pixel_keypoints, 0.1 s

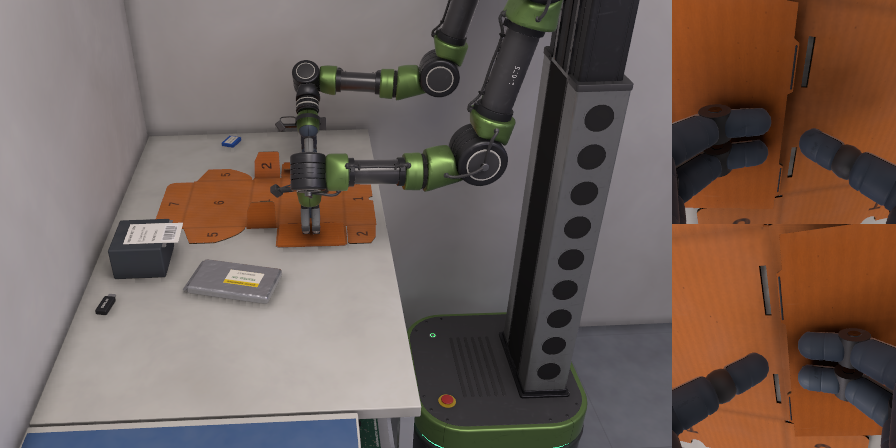R -69 -147 1844, 3 95 31, -4 -31 95, 17, tips 0 -18 129, 12 17 131, -12 16 131. L -58 -3 1622, 1 68 73, -5 -73 68, 18, tips 0 18 130, 12 -16 131, -12 -17 132. Base. Camera 892, -2 -84 -54

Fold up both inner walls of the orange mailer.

R471348499473419498473412502t500500500i500499500m500505501 L473440500474486501474506498t500500500i500500500m500498500 B500500500
